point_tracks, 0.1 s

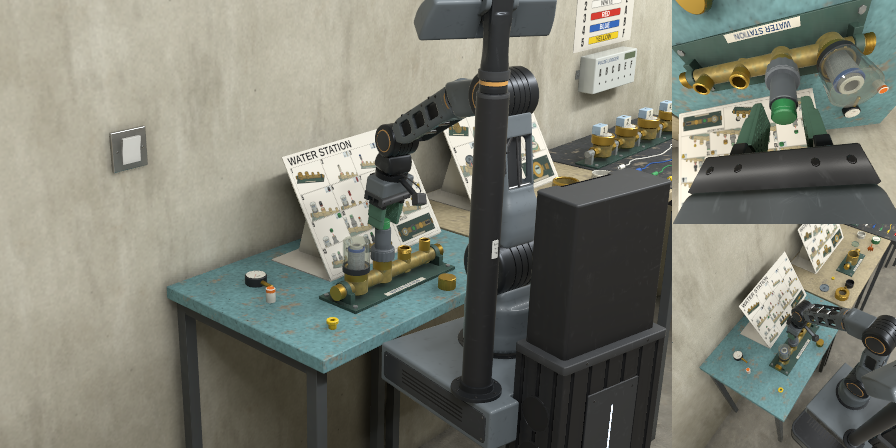R 105 -12 2113, -12 88 45, -70 25 -67, 41. Camera 885, 0 -94 -35
0: (391.2, 167.7, 2.058)
1: (392.2, 214.4, 2.133)
2: (373.6, 221.1, 2.093)

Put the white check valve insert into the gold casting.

0: (391.3, 165.8, 2.056)
1: (391.8, 212.3, 2.131)
2: (373.2, 219.0, 2.091)
